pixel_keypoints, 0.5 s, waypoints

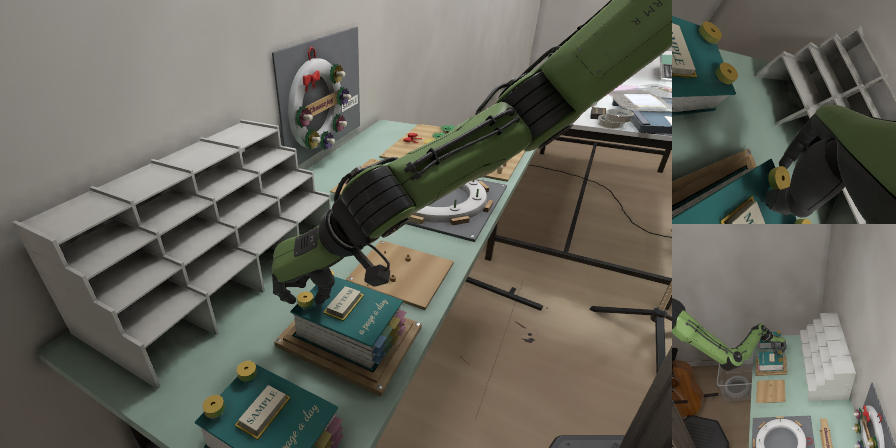R -47 111 653, 4 64 77, -100 1 4, 15, tips 15 26 125, 15 68 126, 6 44 74, -10 40 66. Base. Camera 518, -5 -85 -53

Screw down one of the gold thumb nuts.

R459535505475607500462606501t501518496i502482496m500500498r500500497 B500500500
